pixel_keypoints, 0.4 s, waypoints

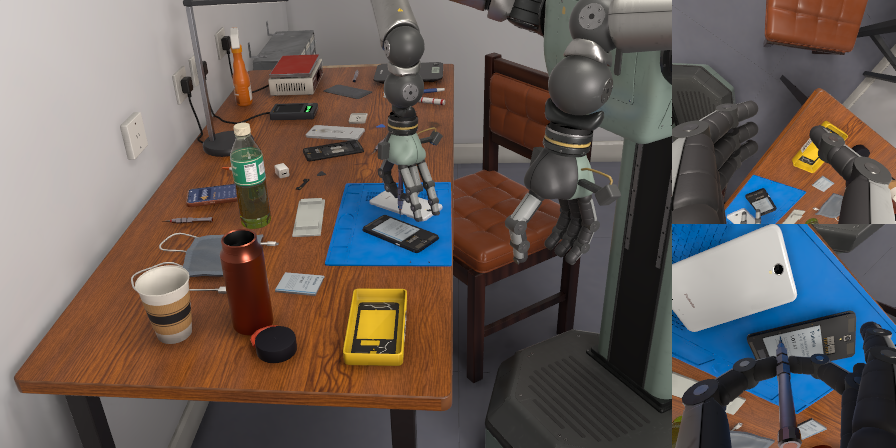R 133 -53 1492, 1 89 45, 58 36 -73, 5, tips 0 -13 129, 23 81 144, 0 10 131, -23 81 144. L 289 34 1012, -8 90 42, -91 10 -40, 52, tips 0 36 145, 23 -34 146, 0 -34 146, -23 -34 146. Base. Camera 770, -8 -87 -49

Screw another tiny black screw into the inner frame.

R562377504559461496569460507t500522483i500501500m500467467r500501500 L722416501682540500725530502t500500500i500500500m500500500r500500500 B500500500
